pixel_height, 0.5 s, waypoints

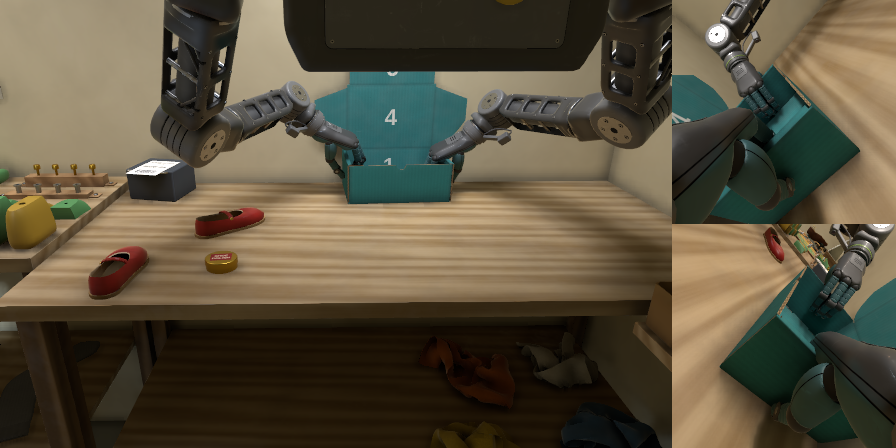R 260 378 1204, -6 98 20, -100 -6 -4, 5, tips 15 37 123, 20 57 124, 4 58 124, -13 58 122. L 24 346 1189, 14 97 21, -99 14 -2, 8, tips 15 -39 122, 20 -62 124, 4 -62 123, -12 -62 121. Base. Camera 397, 0 37 93, 100 0 0

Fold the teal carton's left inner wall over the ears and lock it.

R440185015500500501495t503512496i500496498m500498499r501499500 L345174048500502487492t504480492i500516495m501511496r500507498 B500500500
